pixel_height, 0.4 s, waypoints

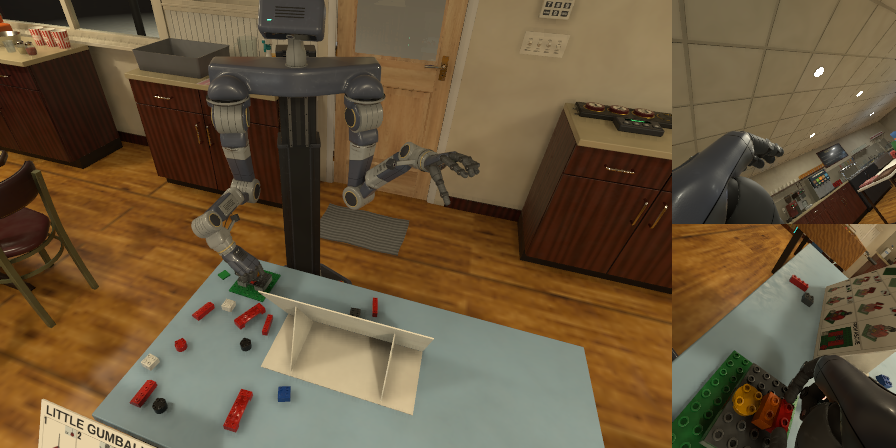R -258 910 864, -1 100 1, 94 2 -35, 16, tips 17 25 107, 18 67 108, 6 45 63, -10 43 56, -22 42 51. L 319 507 814, 33 37 -87, -13 93 35, 96, tips 15 12 123, 21 -106 124, 4 -106 125, -13 -107 122, -28 -104 102. Base. Camera 955, 2 61 79, 100 -3 0

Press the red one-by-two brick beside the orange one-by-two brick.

R249279041500500500485t501511496i502488495m500500500r500499500l501499501 L455187448 B500500500
